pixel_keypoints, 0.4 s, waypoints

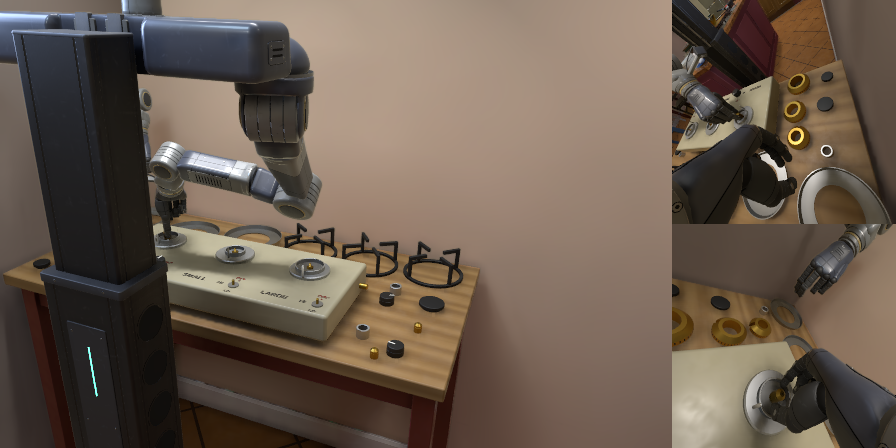R -433 14 1344, -3 93 37, -35 -35 87, 14, tips 15 26 124, 15 67 125, 7 43 72, -10 41 64, -22 40 58. L -592 -125 1547, -5 85 52, -15 -53 84, 21, tips 15 -29 124, 23 -65 125, 6 -65 126, -10 -40 66, -21 -39 60. Base. Camera 637, 3 -93 -37

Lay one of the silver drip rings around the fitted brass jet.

R327440500336508507328505493t500500500i499501500m500500501r500500501l500500502 L294379500301430502299441497t500500500i500500501m500500500r500500500l500500500 B500500500
